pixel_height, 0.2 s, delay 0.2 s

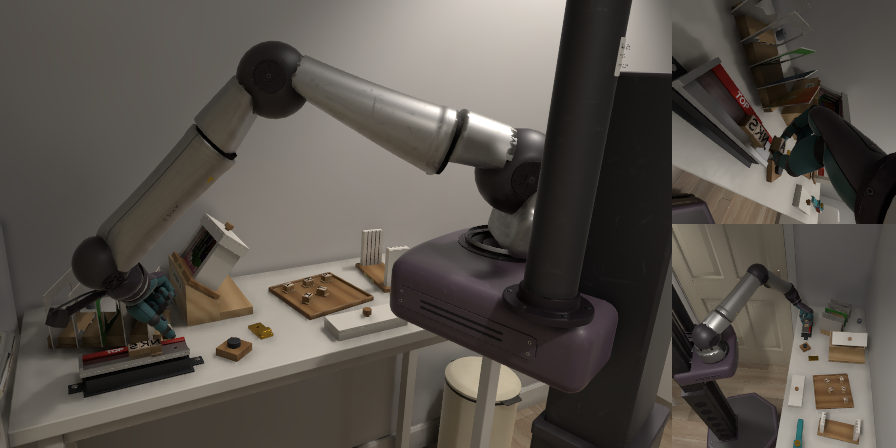R -286 452 808, 47 84 25, -47 0 88, 8, tips 15 31 124, 16 63 125, 7 45 62, -11 43 56, -22 42 51. Base. Camera 533, 1 29 96, 100 -4 0

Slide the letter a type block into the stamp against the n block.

R168332072501502503492t501516494i502483495m500500500r500500500l501499500 B500500500
